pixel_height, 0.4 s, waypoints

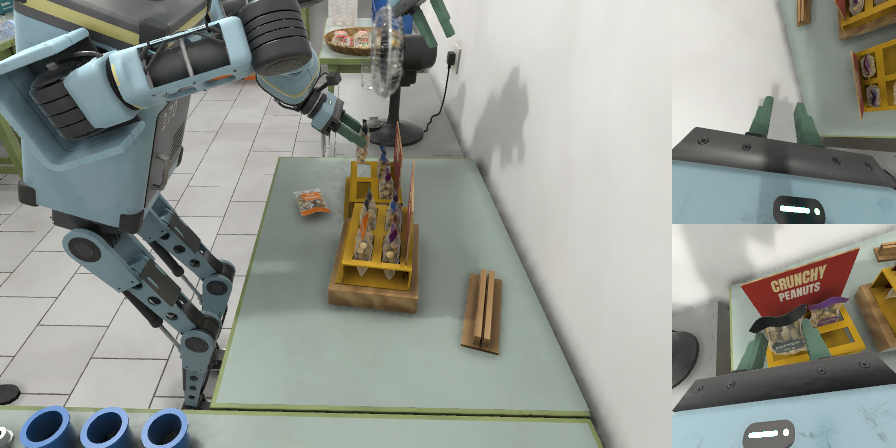R 59 458 954, 82 57 -10, -12 0 -99, 47. L 200 221 898, 47 79 -40, -63 61 47, 30. Base. Camera 605, 0 60 80, 100 1 0

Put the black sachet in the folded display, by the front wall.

R361137139500491495499 L439034386500500500500 B500500500
